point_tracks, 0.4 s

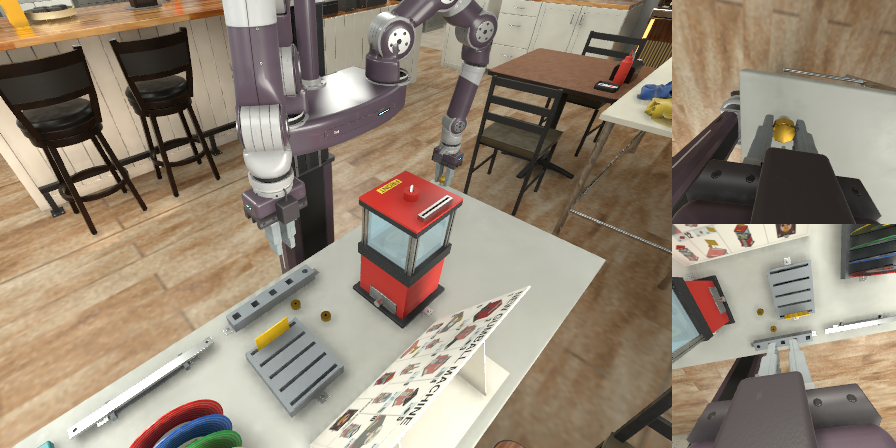R -98 34 645, 2 77 64, -75 44 -50, 17. L 393 -161 1295, 3 77 64, 65 48 -60, 31. Base. Camera 772, -2 -77 -64
0: (272.4, 187.3, 0.568)
1: (289.4, 237.2, 0.654)
2: (272.8, 246.5, 0.635)
10: (447.7, 149.8, 1.218)
11: (447.6, 182.0, 1.280)
12: (436.3, 176.4, 1.310)
base: (0.000, 0.000, 0.000)

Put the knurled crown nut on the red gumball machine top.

0: (271.8, 187.3, 0.567)
1: (289.0, 237.2, 0.654)
2: (272.4, 246.5, 0.635)
10: (451.9, 123.4, 1.130)
11: (448.0, 157.6, 1.202)
12: (443.0, 155.6, 1.213)
